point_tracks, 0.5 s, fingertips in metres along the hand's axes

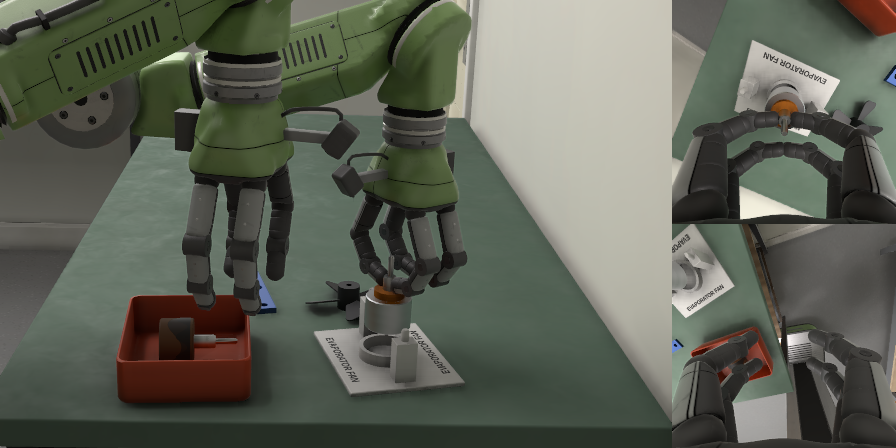R -76 44 839, -3 95 31, -21 30 -93, 55, tips 18 -36 146, 18 35 146, -18 35 146, -18 -35 147. L 68 63 1031, -3 95 32, -59 -28 76, 7, tips 19 12 130, 18 -12 130, -18 -6 129, -18 6 129. Base. Camera 1306, 3 -95 -32
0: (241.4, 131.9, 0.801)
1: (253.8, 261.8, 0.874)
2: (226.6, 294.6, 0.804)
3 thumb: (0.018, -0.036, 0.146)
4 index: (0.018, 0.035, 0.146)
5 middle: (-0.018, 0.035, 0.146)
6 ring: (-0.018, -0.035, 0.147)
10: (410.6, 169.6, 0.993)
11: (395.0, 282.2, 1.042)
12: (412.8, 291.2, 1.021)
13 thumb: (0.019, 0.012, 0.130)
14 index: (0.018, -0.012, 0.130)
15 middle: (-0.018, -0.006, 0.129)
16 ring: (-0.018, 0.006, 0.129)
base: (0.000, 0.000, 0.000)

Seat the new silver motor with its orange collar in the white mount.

0: (241.0, 131.7, 0.801)
1: (253.3, 261.8, 0.874)
2: (226.3, 294.3, 0.805)
10: (409.3, 185.2, 0.998)
11: (396.4, 297.9, 1.044)
12: (409.2, 304.5, 1.029)
13 thumb: (0.018, 0.002, 0.124)
14 index: (0.018, 0.005, 0.119)
15 middle: (-0.018, 0.008, 0.120)
16 ring: (-0.018, -0.008, 0.120)
